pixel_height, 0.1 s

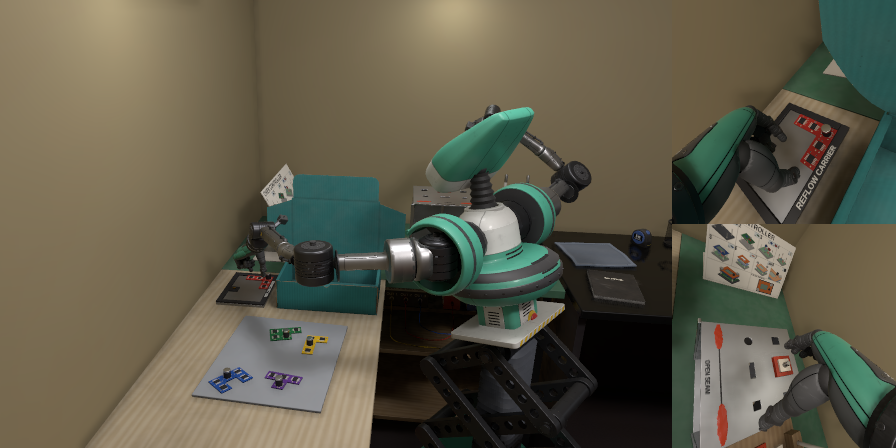R 420 472 1849, 0 100 0, -72 0 70, 96, tips 15 -12 123, 21 106 124, 4 106 125, -13 107 122, -28 104 102. L -248 752 1613, 16 97 20, 77 0 -64, 26, tips 15 -18 124, 15 -75 126, 6 -43 74, -10 -40 65, -22 -40 58. Base. Camera 828, 0 34 94, 100 -1 0

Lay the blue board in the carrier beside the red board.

R456168357 L248278077496483502501t500500500i500500500m500500500r500500502l501500501 B500500500
